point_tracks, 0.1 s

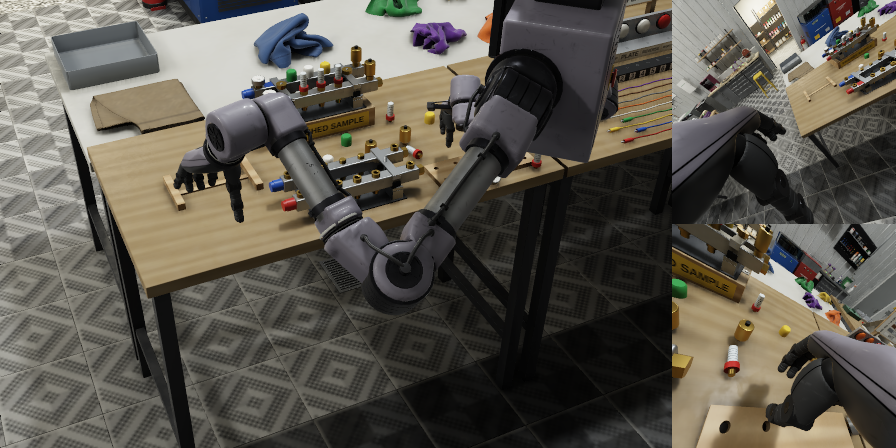R 297 -234 2348, -1 79 62, -2 -62 79, 46, tips 15 16 124, 23 77 125, 5 77 125, -11 40 66, -27 38 59. L -193 -44 1490, 1 79 61, 56 51 -66, 96, tips 15 12 123, 26 -105 124, 5 -106 125, -16 -106 122, -40 -102 103. Base. Camera 1335, -1 -79 -61
0: (450.4, 95.8, 2.274)
1: (447.9, 141.9, 2.322)
2: (445.0, 128.6, 2.374)
3: (0.015, 0.016, 0.124)
4: (0.023, 0.077, 0.125)
5: (0.005, 0.077, 0.125)
6: (-0.011, 0.040, 0.066)
7: (-0.027, 0.038, 0.059)
10: (214.5, 136.9, 1.416)
11: (237.8, 214.1, 1.452)
12: (205.1, 180.8, 1.528)
13: (0.015, 0.012, 0.123)
14: (0.026, -0.105, 0.124)
15: (0.005, -0.106, 0.125)
16: (-0.016, -0.106, 0.122)
17: (-0.040, -0.102, 0.103)
base: (0.000, 0.000, 0.000)

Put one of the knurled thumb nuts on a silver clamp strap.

0: (458.2, 96.3, 2.292)
1: (452.5, 141.8, 2.341)
2: (456.3, 129.1, 2.391)
4: (0.024, 0.077, 0.125)
5: (0.005, 0.078, 0.125)
